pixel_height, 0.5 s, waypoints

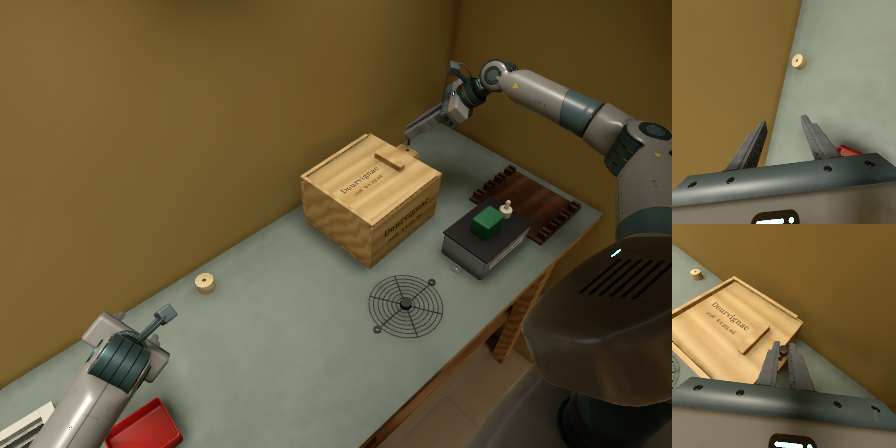R 183 770 1041, -68 71 19, 26 0 97, 16. L -395 805 477, -31 71 64, 75 60 -29, 63. Base. Camera 989, -1 73 68, 100 2 0

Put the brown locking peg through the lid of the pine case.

R410133210500500500484 L135329184500500500500 B500500500
